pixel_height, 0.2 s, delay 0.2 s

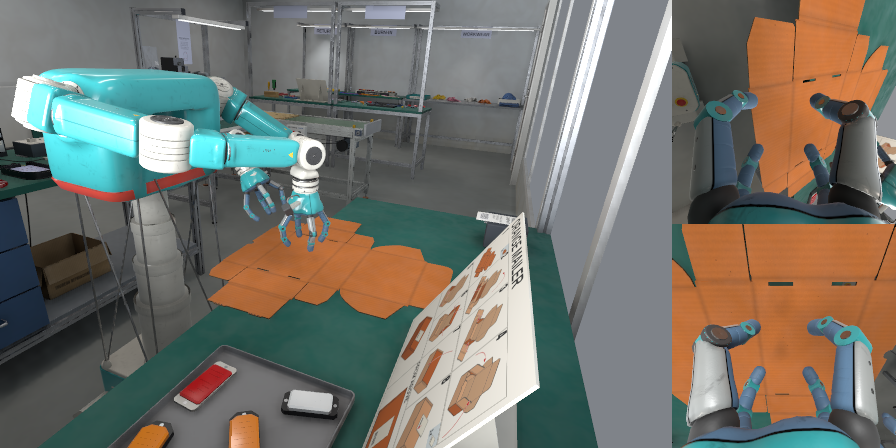R -57 400 886, 1 100 0, -39 0 92, 70, tips 0 -42 123, 41 0 123, 0 42 123, -41 0 123. L -172 403 1093, 52 82 -22, 80 -39 45, 77, tips 0 45 123, 45 0 124, 0 -45 123, -45 0 123. Base. Camera 475, 2 37 93, 100 -5 0

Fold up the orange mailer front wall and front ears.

R304256026500502500501t500500500i501500500m500500500r499500499 L269225022495494502499t500500500i500500500m500500500r500500500 B500500500
